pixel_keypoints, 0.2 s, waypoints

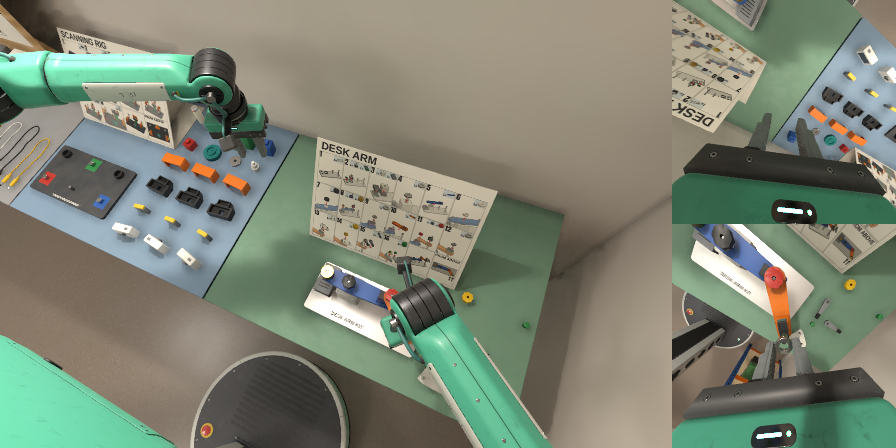R 146 208 721, 11 41 90, 93 -35 5, 25. L -184 -161 817, 11 42 90, -99 1 12, 37. Base. Camera 968, -11 -42 -90

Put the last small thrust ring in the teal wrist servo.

R579642507569661507578655505 L396334500 B500500500
